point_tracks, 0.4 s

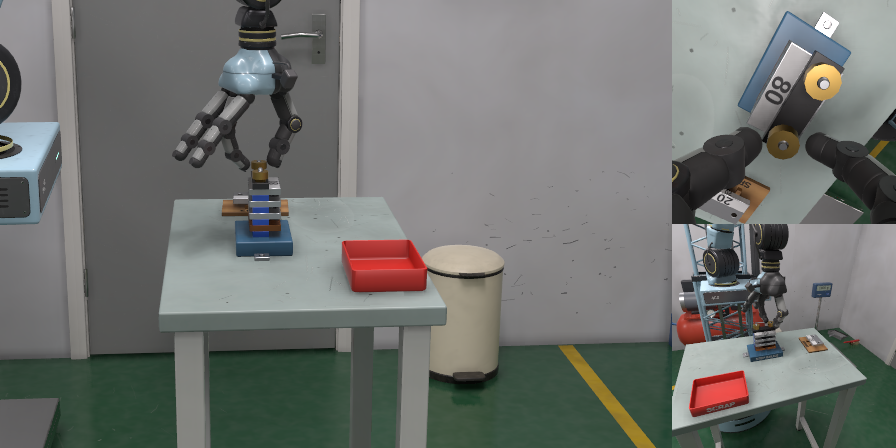R -126 -111 1822, -1 96 27, -84 14 -53, 33, tips 0 -29 176, 30 125 157, 0 27 178, -30 125 157. Camera 533, 1 -96 -27
0: (256.8, 81.2, 1.790)
1: (271.7, 152.9, 1.836)
2: (243.2, 156.5, 1.809)
3: (0.000, -0.029, 0.176)
4: (0.030, 0.125, 0.157)
5: (0.000, 0.027, 0.178)
6: (-0.030, 0.125, 0.157)

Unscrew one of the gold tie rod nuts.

0: (256.6, 81.3, 1.790)
1: (264.7, 153.8, 1.831)
2: (250.0, 155.8, 1.815)
3: (0.000, -0.023, 0.176)
4: (0.030, 0.124, 0.157)
5: (0.000, 0.021, 0.178)
6: (-0.030, 0.124, 0.157)
